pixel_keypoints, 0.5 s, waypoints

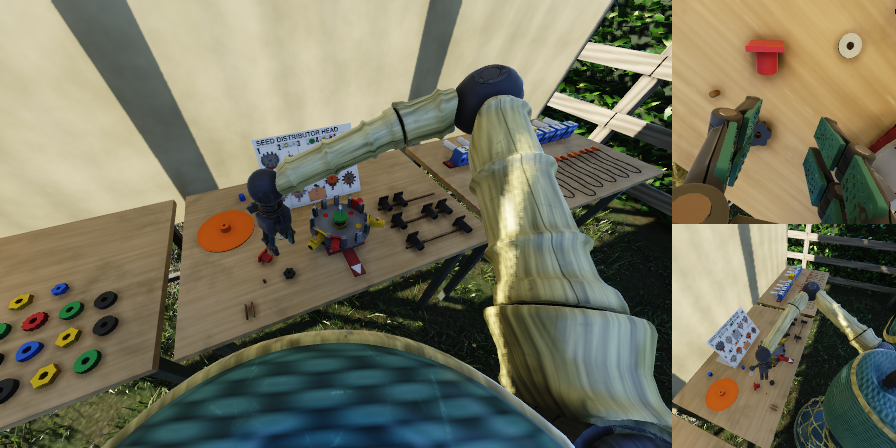R -177 57 713, -4 63 77, 67 -56 49, 50. Base. Head -4 48. Camera 1493, 0 -67 -74

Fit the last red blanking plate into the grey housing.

R429508562426550552438528559 B500500500
